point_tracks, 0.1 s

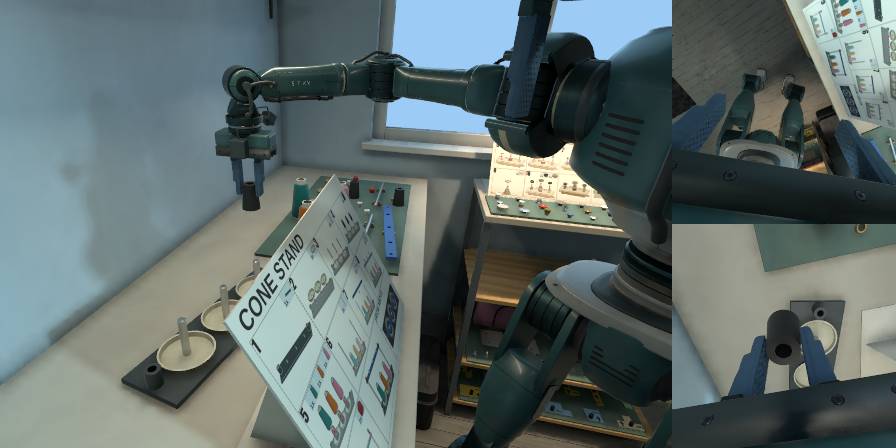R -181 -74 808, -3 90 44, 98 11 -16, 32. L 186 -79 273, -3 91 42, -58 -36 73, 110. Base. Camera 1295, 3 -91 -42
0: (244.3, 130.4, 0.755)
1: (237.2, 186.7, 0.812)
2: (260.5, 189.0, 0.804)
10: (663.3, -102.3, 0.222)
11: (513.3, 99.8, 0.321)
12: (716.7, 127.8, 0.225)
base: (0.000, 0.000, 0.000)

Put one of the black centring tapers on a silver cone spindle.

0: (228.1, 134.8, 0.707)
1: (222.9, 194.4, 0.763)
2: (244.8, 196.6, 0.756)
10: (663.5, -102.4, 0.222)
11: (513.4, 99.8, 0.321)
12: (716.9, 127.9, 0.225)
